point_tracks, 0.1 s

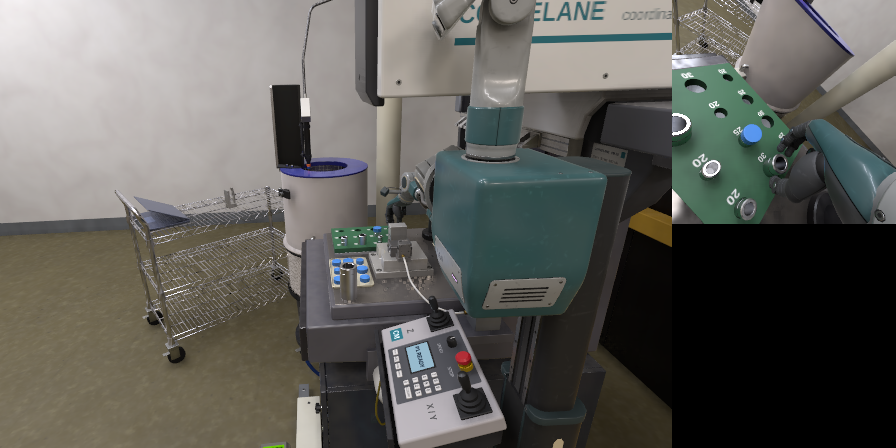R 224 7 1486, 3 93 36, -32 -33 89, 36, tips 15 21 125, 24 72 125, 6 73 125, -10 40 65, -21 39 59. Base. Camera 610, -3 -93 -36
0: (394.4, 194.7, 1.443)
1: (397.0, 227.3, 1.461)
2: (390.3, 222.4, 1.511)
3: (0.015, 0.021, 0.125)
4: (0.024, 0.072, 0.125)
5: (0.006, 0.073, 0.125)
6: (-0.010, 0.040, 0.065)
7: (-0.021, 0.039, 0.059)
base: (0.000, 0.000, 0.000)

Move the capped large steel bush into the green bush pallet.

0: (398.6, 189.3, 1.420)
1: (401.2, 222.5, 1.438)
2: (394.3, 217.7, 1.488)
3: (0.015, 0.020, 0.125)
5: (0.006, 0.073, 0.126)
6: (-0.010, 0.041, 0.066)
